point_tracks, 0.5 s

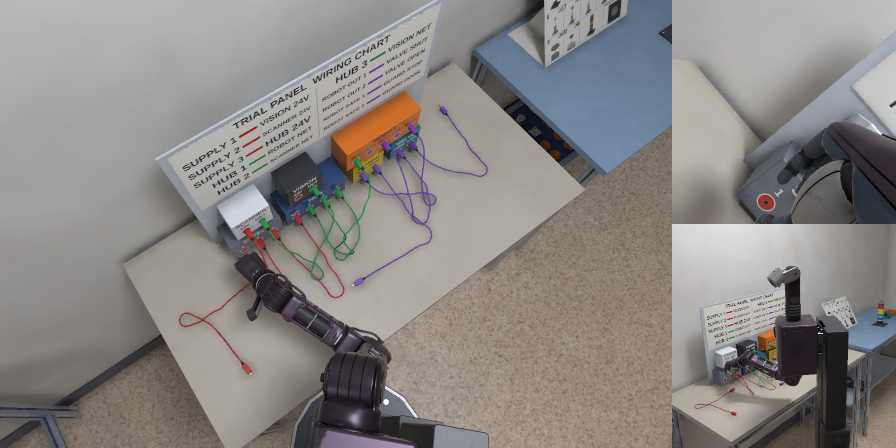R -242 123 1260, -18 9 98, -67 -74 -6, 17, tips 13 19 104, 13 60 105, 5 37 62, -9 34 55, -18 33 50. Base. Camera 1322, -1 -38 -92
0: (245.1, 268.7, 1.142)
1: (250.1, 273.4, 1.261)
2: (240.8, 263.5, 1.259)
3: (0.013, 0.019, 0.104)
4: (0.013, 0.060, 0.105)
5: (0.005, 0.037, 0.062)
6: (-0.009, 0.034, 0.055)
7: (-0.018, 0.033, 0.050)
base: (0.000, 0.000, 0.000)

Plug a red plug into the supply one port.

0: (232.1, 270.0, 1.187)
1: (253.0, 277.1, 1.300)
2: (244.5, 267.7, 1.308)
4: (0.012, 0.060, 0.105)
6: (-0.009, 0.034, 0.054)
7: (-0.018, 0.033, 0.049)
